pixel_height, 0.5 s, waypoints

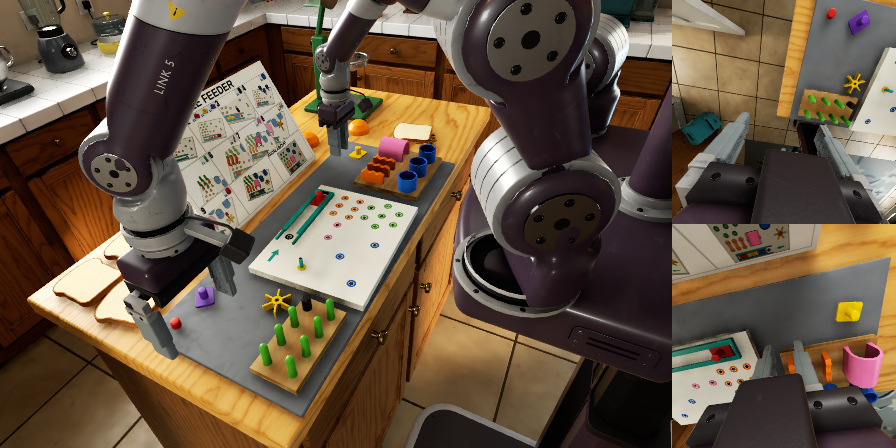R -23 538 966, 0 100 -1, 49 1 87, 27. L -193 405 336, 0 100 0, 48 0 88, 94. Base. Camera 640, -4 63 77, 100 6 0

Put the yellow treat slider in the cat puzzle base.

R355130092502499500504 L196313235500500500500 B500500500
